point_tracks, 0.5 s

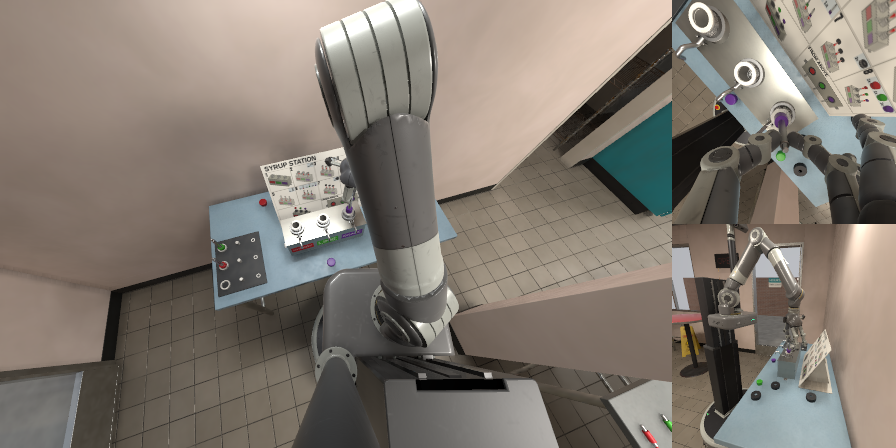R 56 -105 839, -3 52 86, 39 -78 49, 6, tips 0 -16 175, 30 97 176, 0 14 177, -30 94 176. Base. Head 0 63. Camera 945, 0 -45 -89
0: (353.3, 172.1, 0.736)
1: (348.7, 197.3, 0.832)
2: (351.2, 192.4, 0.845)
3: (0.000, -0.016, 0.175)
4: (0.030, 0.097, 0.176)
5: (0.000, 0.014, 0.177)
6: (-0.030, 0.094, 0.176)
base: (0.000, 0.000, 0.000)
head: (-0.008, 1.102)

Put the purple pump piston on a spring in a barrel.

0: (349.9, 179.1, 0.724)
1: (347.6, 199.9, 0.831)
2: (349.6, 195.5, 0.838)
3: (0.000, 0.005, 0.165)
5: (0.000, -0.019, 0.159)
